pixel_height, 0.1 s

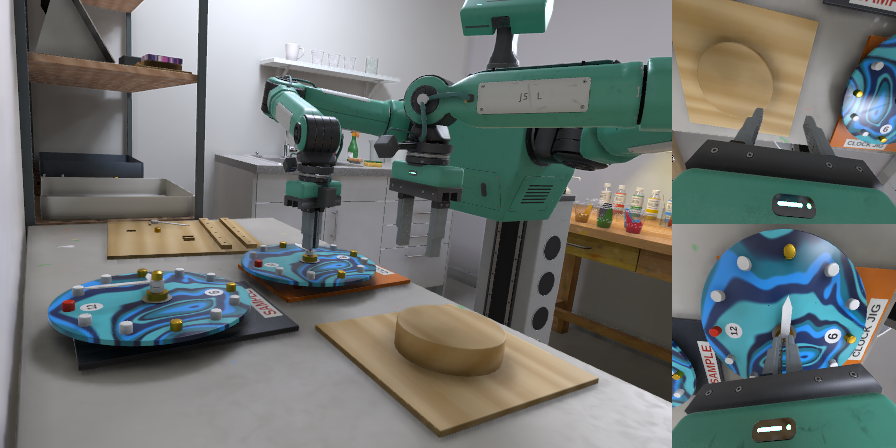R -33 217 889, 0 100 0, 67 0 75, 6. L 138 156 690, 0 100 0, -50 0 86, 60. Base. Camera 292, 2 19 98, 100 -8 0

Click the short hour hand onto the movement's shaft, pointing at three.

R310242073500500500502 L417242135500500500500 B500500500
